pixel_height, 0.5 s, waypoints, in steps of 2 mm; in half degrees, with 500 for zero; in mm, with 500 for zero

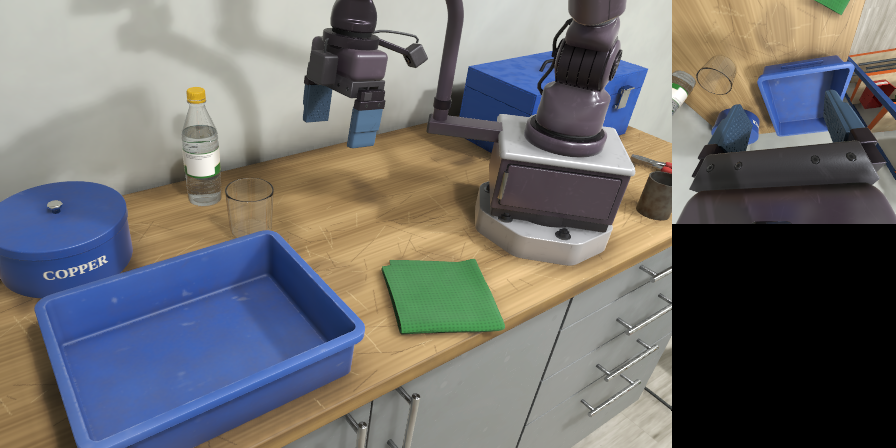R 19 305 697, -9 99 -11, 59 -3 -81, 90. Camera 1472, 3 55 83, 100 -5 0

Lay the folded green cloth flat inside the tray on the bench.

R360138571501460509497
